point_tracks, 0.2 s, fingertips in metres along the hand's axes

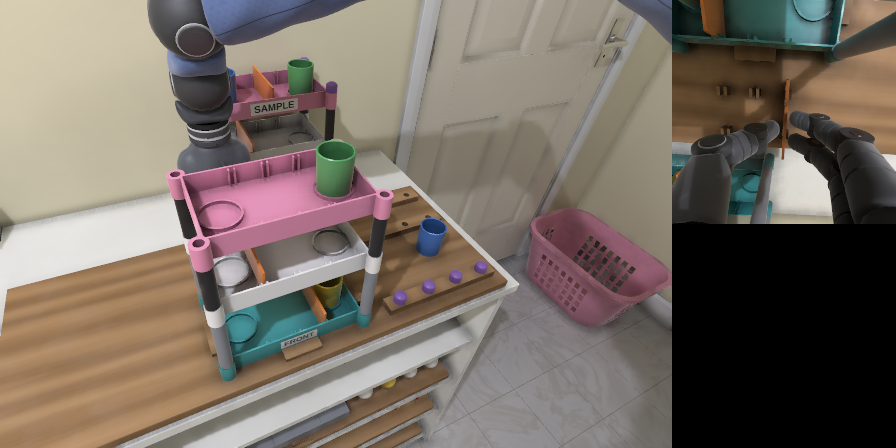R -195 5 713, -5 75 66, -90 25 -36, 10, tips 0 -17 177, 15 16 178, -15 16 178. Base. Camera 577, 6 -75 -66
0: (215.6, 169.4, 0.634)
1: (233.7, 223.8, 0.719)
2: (216.7, 228.2, 0.708)
3 thumb: (0.000, -0.017, 0.177)
4 index: (0.015, 0.016, 0.178)
5 middle: (-0.015, 0.016, 0.178)
base: (0.000, 0.000, 0.000)

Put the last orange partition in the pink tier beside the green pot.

0: (216.9, 175.8, 0.643)
1: (234.9, 228.8, 0.727)
2: (217.6, 233.4, 0.716)
